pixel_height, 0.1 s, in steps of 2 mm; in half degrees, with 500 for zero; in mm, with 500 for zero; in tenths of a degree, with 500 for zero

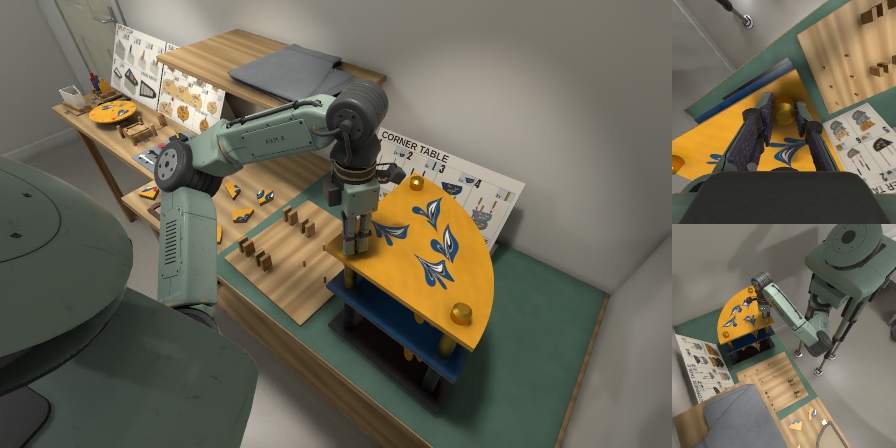R 26 485 445, -1 100 0, -32 0 95, 28. Base. Camera 1604, 0 71 70, 100 0 0

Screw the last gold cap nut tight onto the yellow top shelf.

R351236559500534500515 B500500500
